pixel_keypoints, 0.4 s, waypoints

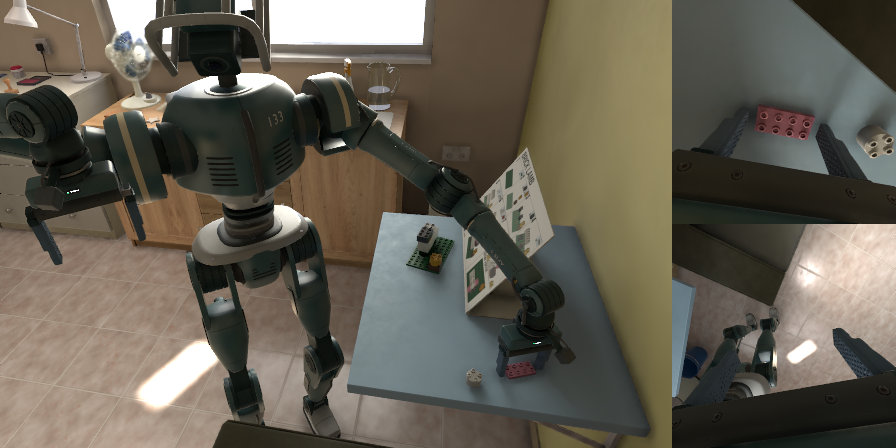R -365 30 703, 4 81 58, -90 29 -33, 110. L 402 311 992, 4 81 58, -98 13 -12, 80. Base. Camera 862, -4 -81 -58

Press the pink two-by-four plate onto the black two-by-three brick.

R235425499 L694656502660717501703706501 B500500500
